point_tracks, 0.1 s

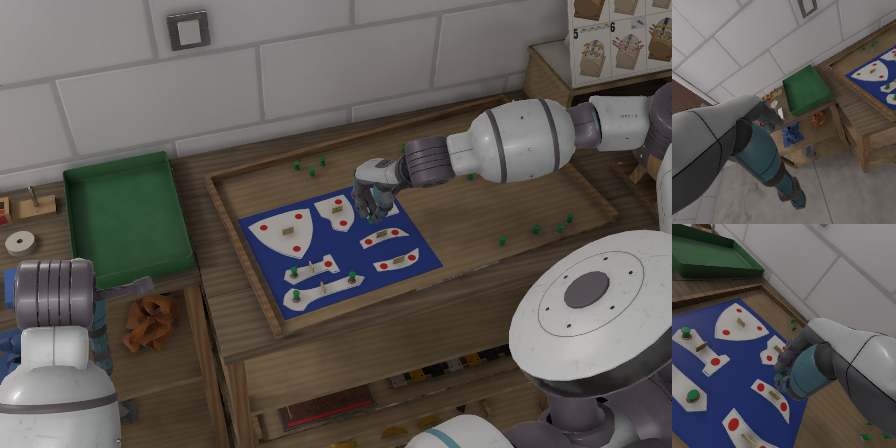R 78 -26 1586, -3 67 74, -61 -60 51, 5, tips 22 44 153, 34 70 154, 10 68 154. L -361 153 1107, -1 69 72, 45 65 -61, 119, tips 21 14 152, 30 -130 154, 6 -130 154. Base. Camera 1221, 1 -69 -72
0: (375.7, 169.8, 1.497)
1: (375.5, 214.1, 1.580)
2: (368.1, 207.1, 1.593)
3: (0.022, 0.044, 0.153)
4: (0.034, 0.070, 0.154)
5: (0.010, 0.068, 0.154)
10: (71.4, 274.5, 1.020)
11: (103.2, 362.4, 1.064)
12: (79.6, 293.3, 1.149)
13: (0.021, 0.014, 0.152)
14: (0.030, -0.130, 0.154)
15: (0.006, -0.130, 0.154)
base: (0.000, 0.000, 0.000)

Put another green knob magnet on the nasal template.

0: (354.5, 183.4, 1.472)
1: (355.1, 227.3, 1.555)
2: (348.7, 220.8, 1.567)
3: (0.022, 0.045, 0.152)
5: (0.009, 0.067, 0.154)
10: (71.1, 274.7, 1.020)
11: (103.1, 362.6, 1.064)
12: (79.4, 293.4, 1.149)
